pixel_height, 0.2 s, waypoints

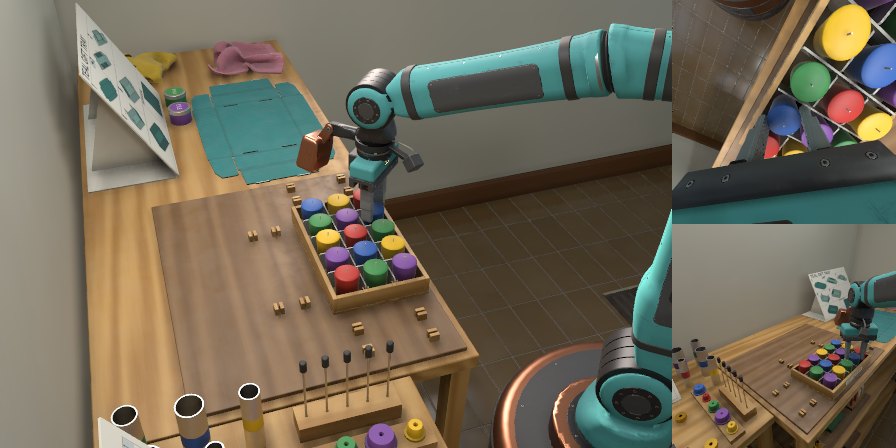R 61 758 1059, 0 100 0, -46 0 -89, 42. Camera 827, -1 60 80, 100 1 0

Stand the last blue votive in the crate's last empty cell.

R372208066500501500497
